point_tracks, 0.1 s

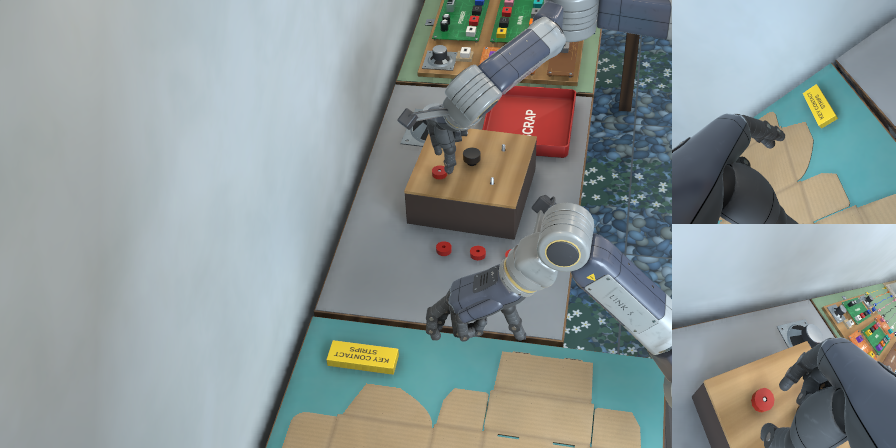R 190 -118 1813, 11 73 67, -27 -63 73, 23, tips 16 20 125, 15 73 125, 6 43 74, -10 40 66, -22 39 60. L 203 153 1474, 10 73 67, 98 4 -19, 96, tips 15 12 123, 23 -106 124, 6 -106 125, -10 -40 66, -21 -39 60. Base. Camera 1288, -10 -73 -67
0: (440.0, 100.8, 1.733)
1: (446.8, 163.3, 1.798)
2: (438.3, 149.2, 1.829)
3: (0.016, 0.020, 0.125)
4: (0.015, 0.073, 0.125)
5: (0.006, 0.043, 0.074)
6: (-0.010, 0.040, 0.066)
7: (-0.022, 0.039, 0.060)
10: (476.0, 270.9, 1.394)
11: (517.8, 332.0, 1.463)
12: (436.3, 327.0, 1.486)
13: (0.015, 0.012, 0.123)
14: (0.023, -0.106, 0.124)
15: (0.006, -0.106, 0.125)
16: (-0.010, -0.040, 0.066)
17: (-0.021, -0.039, 0.060)
base: (0.000, 0.000, 0.000)

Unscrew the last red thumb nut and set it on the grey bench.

0: (435.2, 96.5, 1.739)
1: (440.5, 159.3, 1.804)
2: (434.4, 144.6, 1.836)
5: (0.006, 0.043, 0.073)
6: (-0.010, 0.040, 0.065)
7: (-0.021, 0.038, 0.059)
10: (476.1, 270.8, 1.393)
11: (518.0, 331.8, 1.463)
12: (436.5, 326.9, 1.486)
16: (-0.010, -0.040, 0.067)
17: (-0.022, -0.039, 0.060)
